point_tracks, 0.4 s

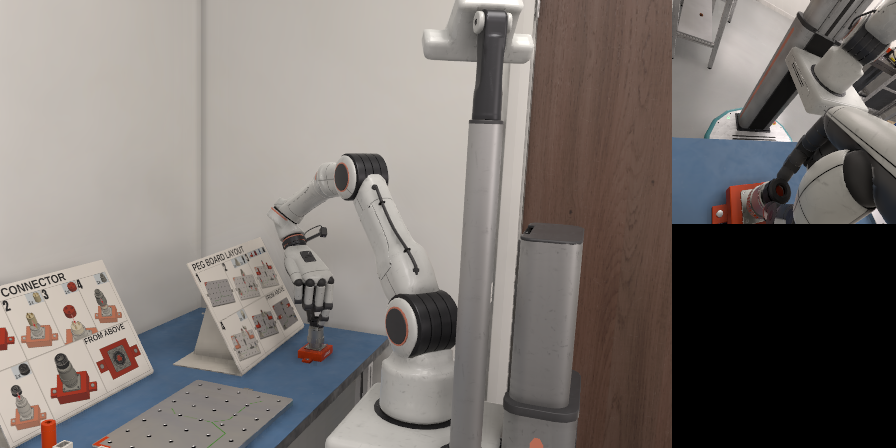R -52 248 1732, -1 98 17, 53 15 -83, 15, tips 21 41 176, 22 90 177, 9 64 89, -14 59 80, -31 59 72. Base. Camera 614, 3 -99 -15
0: (315.6, 272.7, 1.711)
1: (312.0, 315.2, 1.746)
2: (318.6, 318.8, 1.717)
3: (0.021, 0.041, 0.176)
4: (0.022, 0.090, 0.177)
5: (0.009, 0.064, 0.089)
6: (-0.014, 0.059, 0.080)
7: (-0.031, 0.059, 0.072)
base: (0.000, 0.000, 0.000)

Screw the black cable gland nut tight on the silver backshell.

0: (315.9, 273.4, 1.712)
1: (314.8, 316.7, 1.741)
2: (314.7, 319.0, 1.721)
3: (0.024, 0.061, 0.171)
4: (0.025, 0.072, 0.172)
6: (-0.014, 0.060, 0.079)
7: (-0.030, 0.059, 0.072)
